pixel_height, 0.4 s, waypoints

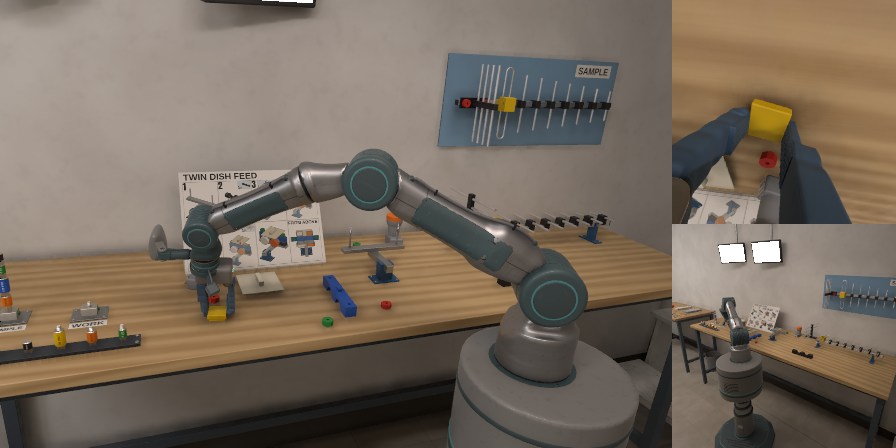R -277 610 1086, -5 95 30, -99 -1 -14, 43. Base. Camera 631, 2 33 94, 100 -5 0

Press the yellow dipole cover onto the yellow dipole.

R209307021500500500494 B500500500
